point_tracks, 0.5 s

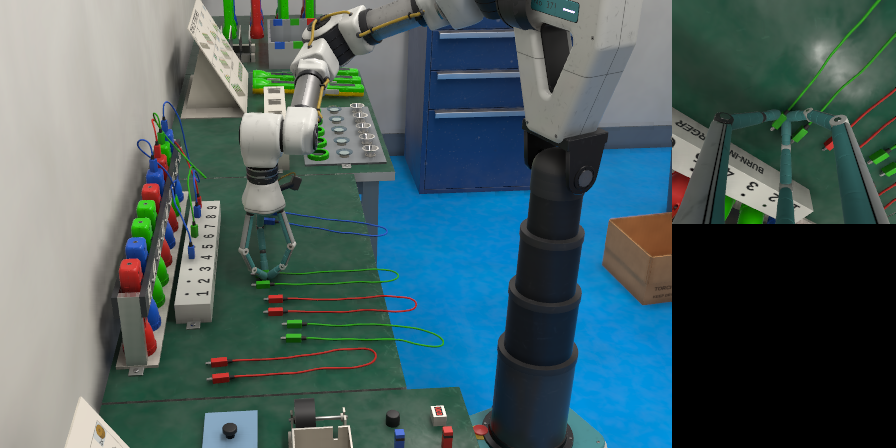R -138 96 1688, -1 89 46, 24 45 -86, 6, tips 0 -12 198, 7 6 197, -4 6 197. Base. Camera 863, 0 -89 -45
0: (263.1, 217.5, 1.633)
1: (263.8, 268.5, 1.699)
2: (266.1, 275.1, 1.676)
3: (0.000, -0.012, 0.198)
4: (0.007, 0.006, 0.197)
5: (-0.004, 0.006, 0.197)
base: (0.000, 0.000, 0.000)

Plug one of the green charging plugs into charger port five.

0: (262.2, 189.2, 1.612)
1: (259.1, 242.0, 1.677)
2: (263.1, 248.4, 1.655)
3: (0.000, 0.005, 0.192)
4: (-0.004, -0.009, 0.191)
5: (0.002, -0.010, 0.192)
